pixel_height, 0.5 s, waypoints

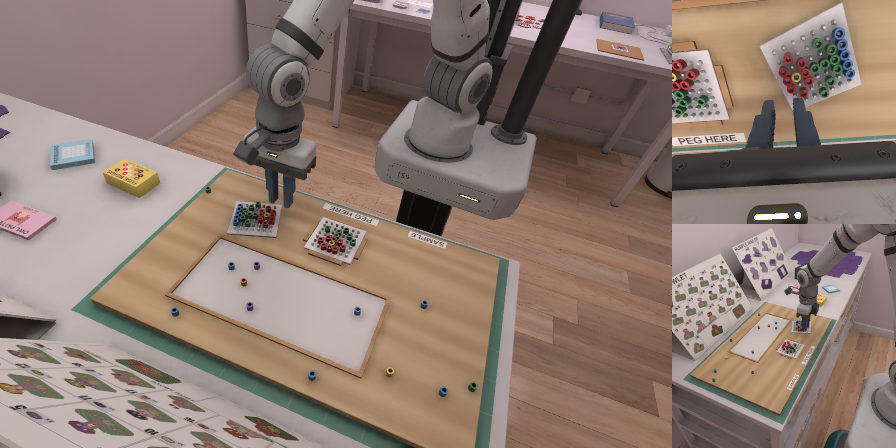R -60 471 555, 1 100 1, -93 0 37, 18. Camera 528, 6 69 72, 100 -8 0

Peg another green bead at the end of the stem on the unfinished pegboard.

R211178050500500501500
